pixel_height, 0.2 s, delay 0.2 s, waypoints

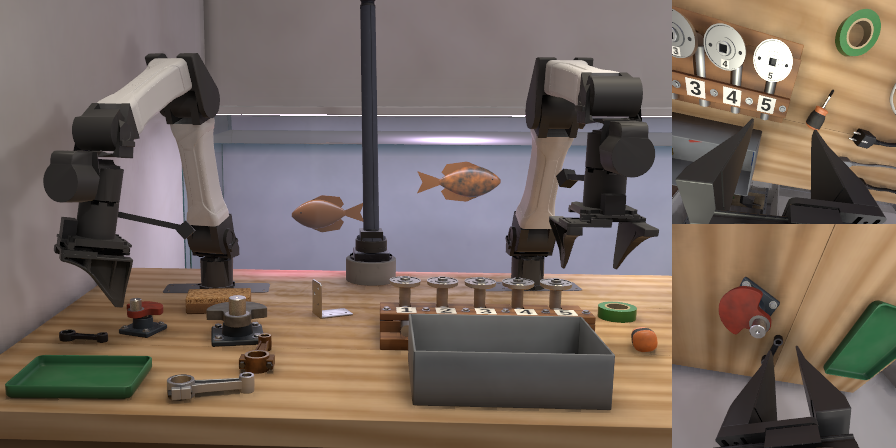R -330 317 1155, -15 99 -7, 45 0 -89, 31. L 380 260 1154, -1 100 0, 100 1 -1, 75. Camera 387, 0 17 98, 100 0 0

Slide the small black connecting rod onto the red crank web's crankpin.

R106301062499526504500
